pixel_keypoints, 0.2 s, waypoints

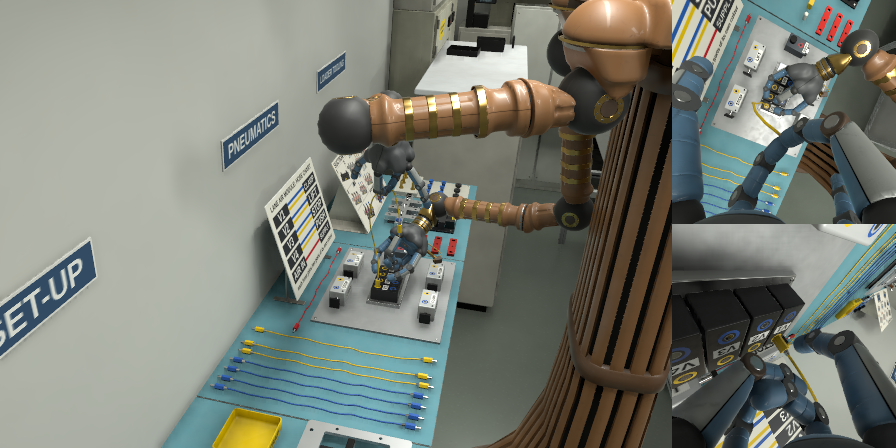R 147 148 1910, -62 74 -26, -38 -58 -72, 0, tips 0 21 144, 29 1 179, 0 -22 110, -29 1 179. L 150 -97 1738, 8 67 74, 55 -65 53, 0, tips 0 7 164, 115 0 177, 0 -7 163, -116 0 177. Base. Camera 1071, 2 -90 -44

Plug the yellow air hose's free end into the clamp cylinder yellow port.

R574493487552539487550534486t500516475i500500500m500497504r500501500 L552398500555442501550451499t500479479i500500500m500530469r499500499 B500500500
